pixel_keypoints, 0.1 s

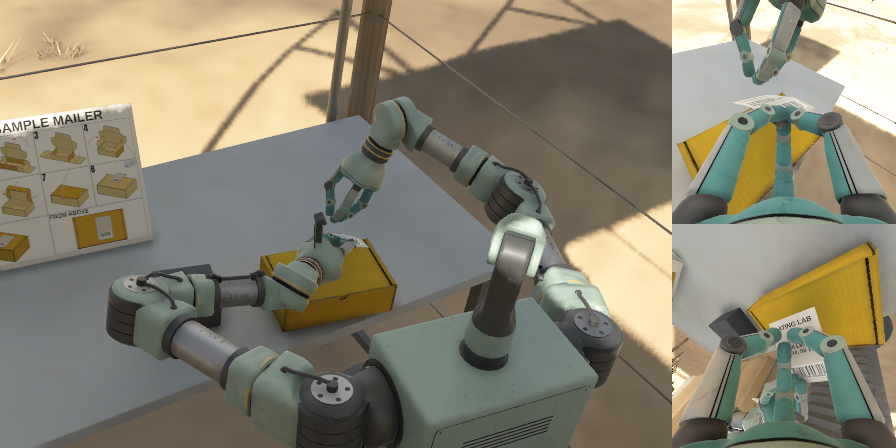R 0 -21 1826, -50 77 41, 72 62 -31, 8, tips 0 -12 147, 11 6 146, -10 6 146. L 7 40 1753, 36 -30 88, 84 -31 -45, 0, tips 0 7 146, 6 -2 145, -7 -4 147. Base. Camera 1291, 12 -78 -62

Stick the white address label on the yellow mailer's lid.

R529414499492476500505492499t500500500i500500500m500500500 L480560500t500492495i488506492m513509491 B500500500
